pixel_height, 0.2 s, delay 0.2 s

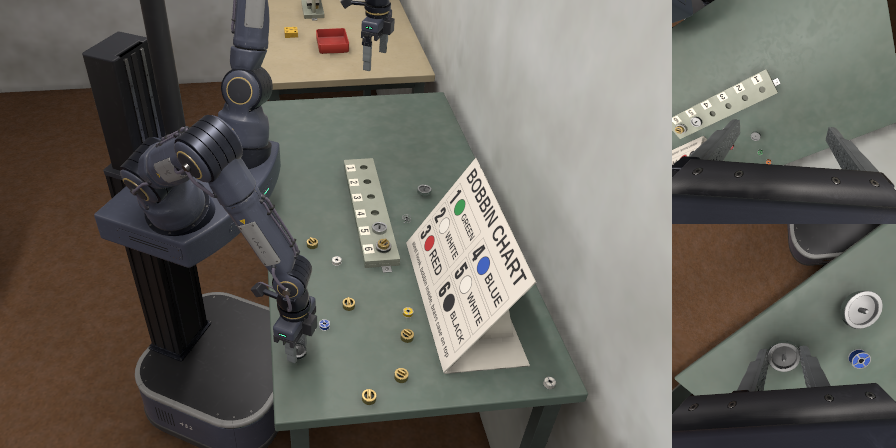R -82 1131 912, 1 100 0, 40 0 92, 39. L 111 811 1672, 0 100 0, 41 0 91, 110. Base. Camera 1155, 0 65 76, 100 0 0

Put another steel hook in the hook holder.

R298328070500496500490 L374056344500500500500 B500500500
